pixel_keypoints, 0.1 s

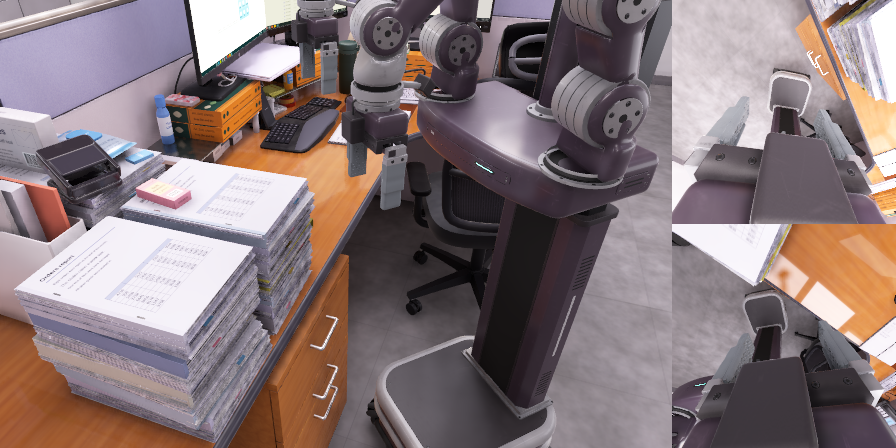R -36 -290 1001, 1 82 57, -42 -51 75, 94. L 55 -61 746, 0 82 57, -42 -51 75, 94. Camera 1008, 0 -82 -57

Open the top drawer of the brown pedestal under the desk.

R480208514 L538348520519433517554486519
